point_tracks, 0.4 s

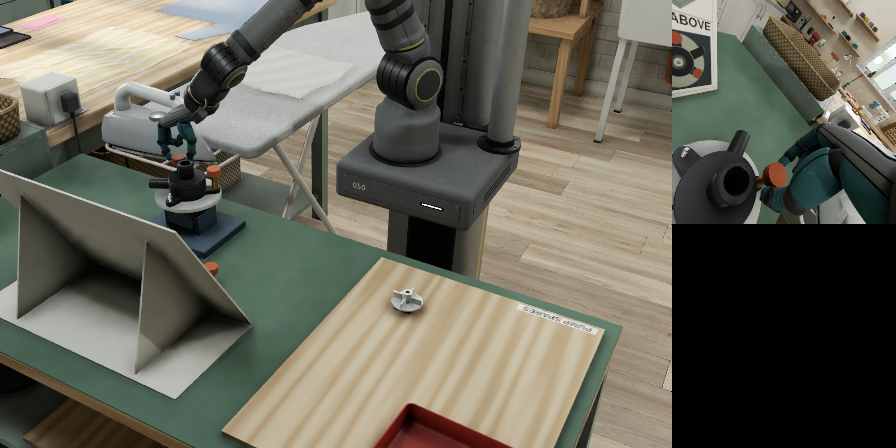R -294 -126 1460, 0 86 52, -92 -20 33, 17, tips 13 19 104, 12 60 105, 6 37 62. Base. Camera 811, 1 -85 -53
0: (170.8, 95.5, 1.398)
1: (186.4, 157.5, 1.454)
2: (169.4, 154.0, 1.466)
3: (0.013, 0.019, 0.104)
4: (0.012, 0.060, 0.105)
5: (0.006, 0.037, 0.062)
base: (0.000, 0.000, 0.000)

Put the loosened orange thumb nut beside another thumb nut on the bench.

0: (171.0, 95.7, 1.396)
1: (177.5, 160.1, 1.444)
2: (177.3, 151.0, 1.475)
3: (0.013, 0.018, 0.104)
